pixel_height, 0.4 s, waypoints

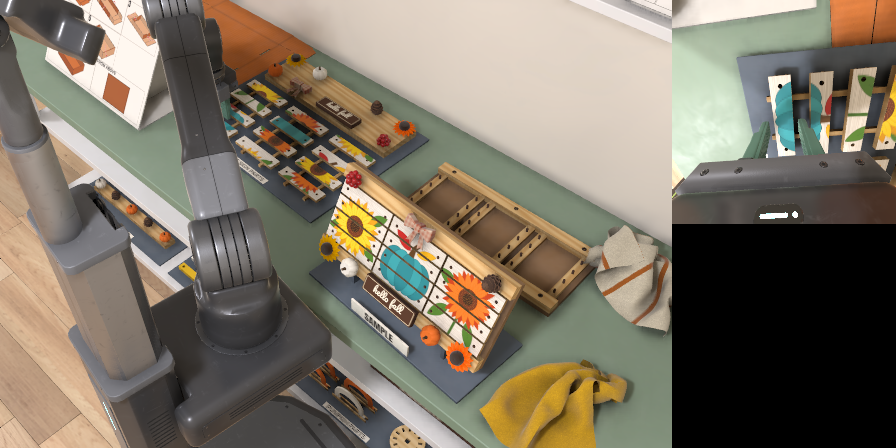R -304 1193 1460, 0 100 0, 72 0 69, 40. Base. Camera 1229, -1 73 68, 100 2 0

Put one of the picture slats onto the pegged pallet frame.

R217119030500500500500
